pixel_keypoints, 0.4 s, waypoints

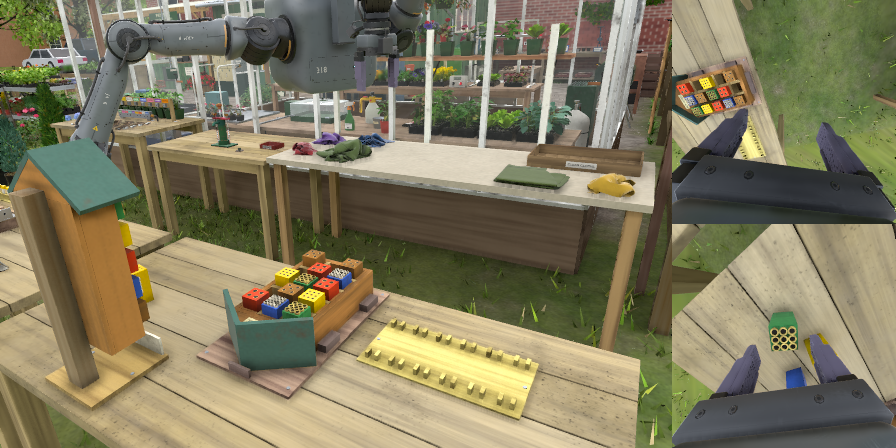R -633 82 1257, 5 92 38, 84 -25 48, 68. L 109 -369 1232, 4 92 38, 84 -24 48, 94. Base. Camera 657, -5 -92 -38

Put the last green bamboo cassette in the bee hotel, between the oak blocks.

R261508517253573519288562513 B500500500
